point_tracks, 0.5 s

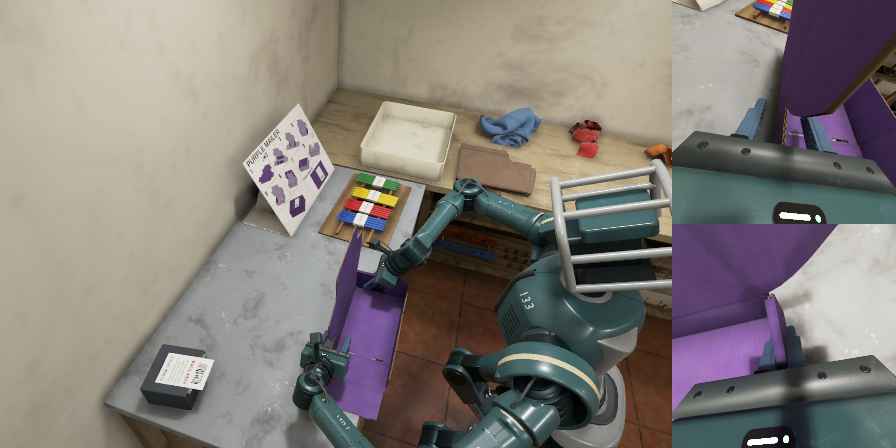R 97 180 1268, -53 51 68, 28 -65 71, 9. L 3 300 1105, 30 -30 91, 95 21 -24, 50. Base. Camera 1803, 3 -73 -69
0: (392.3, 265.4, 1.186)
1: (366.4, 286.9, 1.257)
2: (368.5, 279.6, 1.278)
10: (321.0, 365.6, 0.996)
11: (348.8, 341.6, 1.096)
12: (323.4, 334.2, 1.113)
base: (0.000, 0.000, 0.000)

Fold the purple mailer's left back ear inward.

0: (391.5, 267.1, 1.192)
1: (365.9, 287.0, 1.266)
2: (367.4, 282.0, 1.280)
10: (318.4, 381.9, 0.958)
11: (345.9, 359.0, 1.063)
12: (319.5, 351.4, 1.079)
